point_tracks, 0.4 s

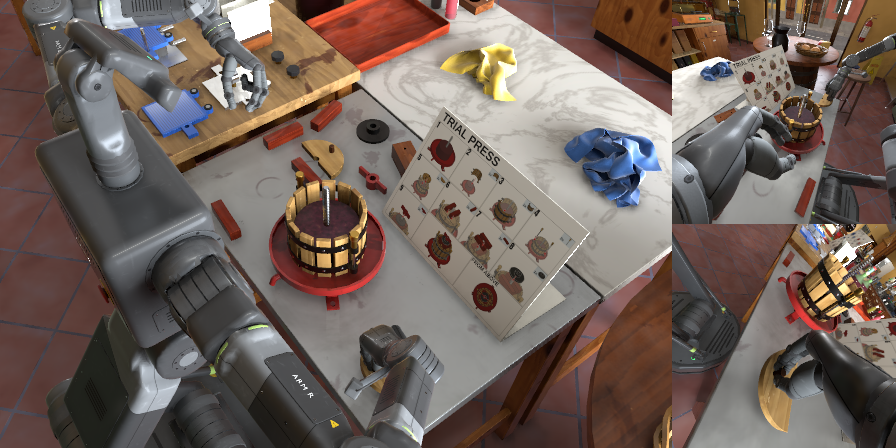R 78 273 1217, 6 61 79, -43 -70 57, 5, tips 15 35 124, 24 54 125, 6 56 126, -10 42 57, -22 42 51. L -199 -253 1345, -10 98 17, -99 -12 11, 21, tips 15 -29 124, 23 -65 125, 6 -65 125, -10 -40 66, -21 -39 60. Base. Camera 1185, 0 -63 -78
0: (375.2, 336.7, 1.122)
1: (378.7, 371.6, 1.209)
2: (372.6, 360.8, 1.224)
3: (0.015, 0.035, 0.124)
4: (0.024, 0.054, 0.125)
5: (0.006, 0.056, 0.126)
6: (-0.010, 0.042, 0.057)
7: (-0.022, 0.042, 0.051)
10: (245.2, 44.5, 1.325)
11: (231.0, 102.0, 1.347)
12: (250.1, 104.0, 1.342)
13: (0.015, -0.029, 0.124)
14: (0.023, -0.065, 0.125)
15: (0.006, -0.065, 0.125)
16: (-0.010, -0.040, 0.066)
17: (-0.021, -0.039, 0.060)
base: (0.000, 0.000, 0.000)

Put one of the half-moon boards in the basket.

0: (375.3, 335.8, 1.120)
1: (378.2, 369.7, 1.210)
2: (373.2, 361.0, 1.221)
3: (0.017, 0.050, 0.119)
4: (0.022, 0.047, 0.123)
5: (0.006, 0.048, 0.122)
6: (-0.010, 0.043, 0.056)
7: (-0.021, 0.041, 0.051)
10: (245.2, 44.6, 1.325)
11: (231.0, 102.0, 1.347)
12: (250.2, 104.1, 1.342)
13: (0.015, -0.028, 0.124)
